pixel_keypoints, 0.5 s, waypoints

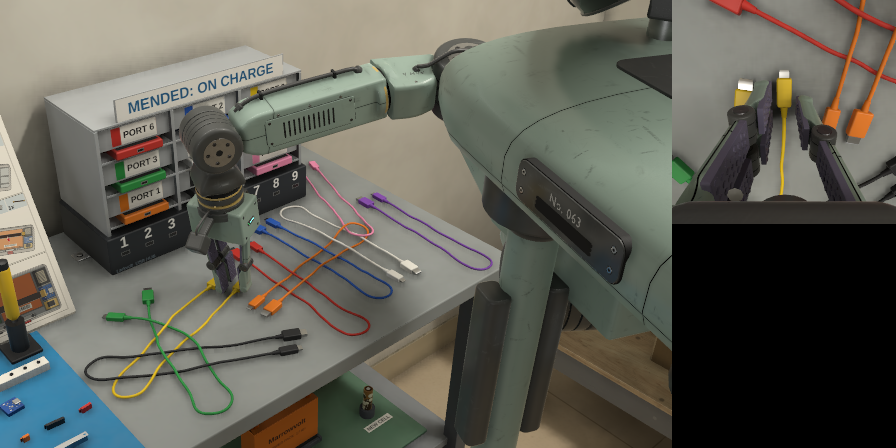R -150 79 1229, 5 77 64, 92 21 -32, 20. Base. Camera 737, 2 -85 -52

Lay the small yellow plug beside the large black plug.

R388490503393580500405585506 B500500500
